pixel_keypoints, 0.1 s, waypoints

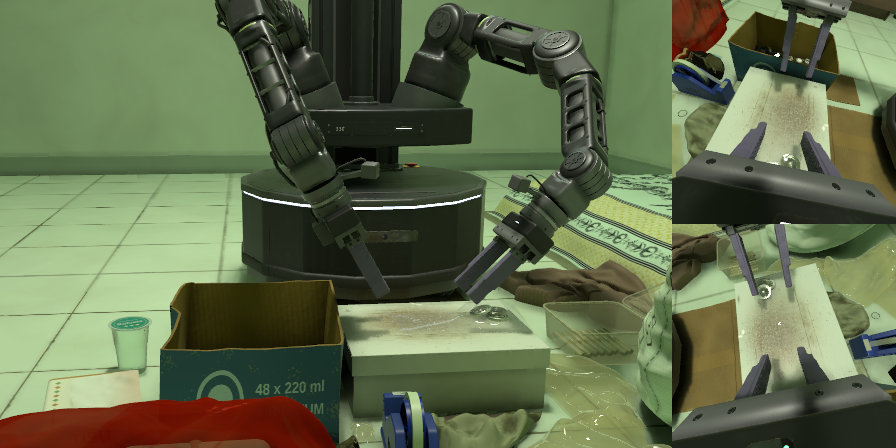R 66 96 1170, 48 84 24, 12 21 -97, 46. L 220 105 1189, -71 71 7, -12 -21 97, 59. Camera 511, 1 -98 -21

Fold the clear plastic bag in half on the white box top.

R505492500536578500543596500 L684517500625583500639605500
